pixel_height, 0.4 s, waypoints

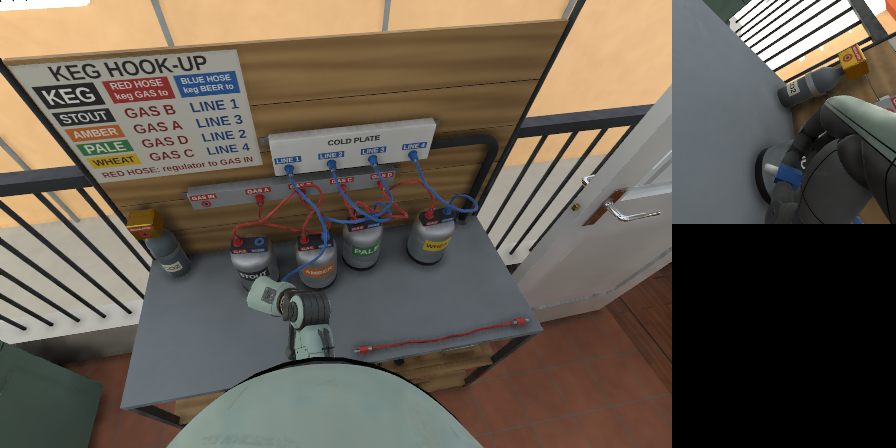R -171 815 386, 2 92 40, -94 -12 32, 4, tips 21 37 129, 24 68 131, 8 53 79, -13 49 71. Base. Camera 946, 0 78 63, 100 0 0

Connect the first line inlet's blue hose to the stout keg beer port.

R270283219543465496496t502512495i502489494m500501497r500503496 B500500500
